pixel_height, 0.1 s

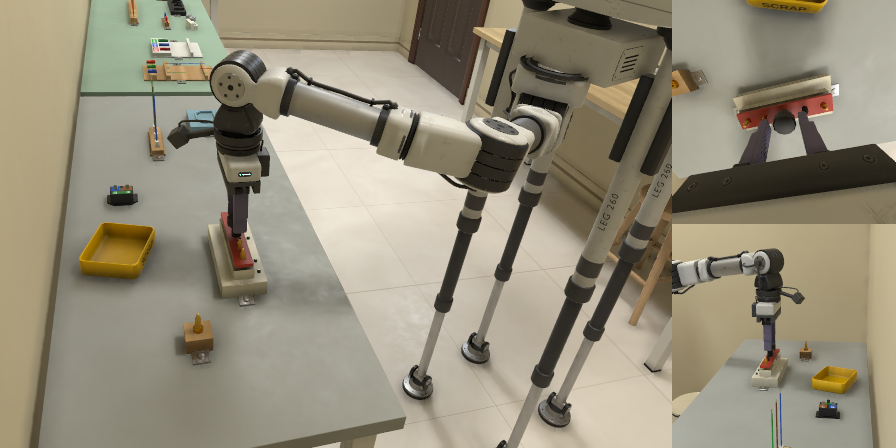R -100 496 762, 1 100 0, -30 0 95, 39. Camera 590, 6 54 84, 99 -11 0

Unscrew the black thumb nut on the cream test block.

R236216094500523500464
